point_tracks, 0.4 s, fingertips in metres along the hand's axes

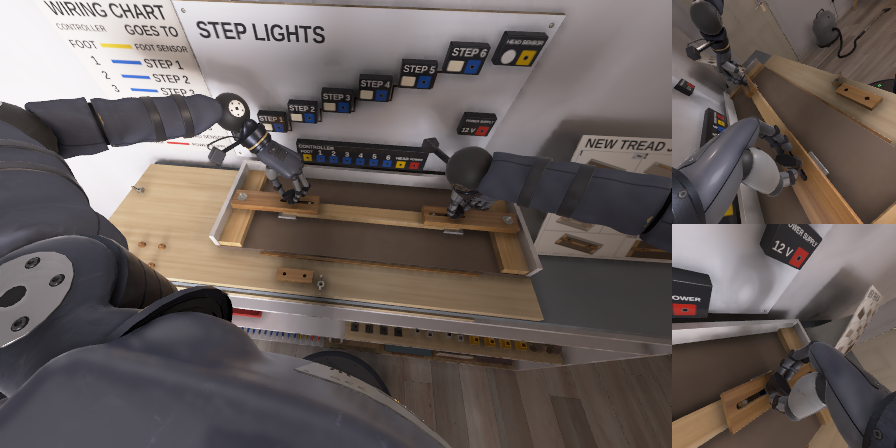R 305 -40 617, 0 56 83, 85 -44 30, 28, tips 16 25 125, 24 68 126, 6 68 126, -10 41 57, -22 41 52. L -121 -81 644, -1 56 83, -95 -26 17, 28, tips 15 -25 125, 24 -68 126, 7 -69 125, -10 -41 57, -22 -41 52. Base. Head 26 56. Camera 1469, 0 -56 -83
0: (480.9, 171.6, 0.518)
1: (450.7, 211.0, 0.610)
2: (464.3, 202.8, 0.625)
3 thumb: (0.016, 0.025, 0.125)
4 index: (0.024, 0.068, 0.126)
5 middle: (0.006, 0.068, 0.126)
6 ring: (-0.010, 0.041, 0.057)
7 little: (-0.022, 0.041, 0.052)
10: (280.3, 155.7, 0.545)
11: (280.1, 189.8, 0.648)
12: (297.0, 194.2, 0.640)
13 thumb: (0.015, -0.025, 0.125)
14 index: (0.024, -0.068, 0.126)
15 middle: (0.007, -0.069, 0.125)
16 ring: (-0.010, -0.041, 0.057)
17 little: (-0.022, -0.041, 0.052)
base: (0.000, 0.000, 0.000)
head: (0.455, 0.978)

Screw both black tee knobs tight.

0: (481.4, 171.8, 0.517)
1: (456.6, 217.6, 0.599)
2: (458.7, 197.2, 0.635)
3 thumb: (0.015, 0.015, 0.125)
4 index: (0.024, 0.079, 0.125)
5 middle: (0.006, 0.078, 0.126)
6 ring: (-0.010, 0.040, 0.064)
7 little: (-0.021, 0.040, 0.057)
10: (279.9, 155.9, 0.544)
11: (275.7, 195.6, 0.637)
12: (300.9, 188.8, 0.650)
13 thumb: (0.015, -0.016, 0.125)
14 index: (0.024, -0.078, 0.126)
15 middle: (0.007, -0.078, 0.125)
16 ring: (-0.010, -0.040, 0.063)
17 little: (-0.021, -0.040, 0.057)
head: (0.452, 0.978)
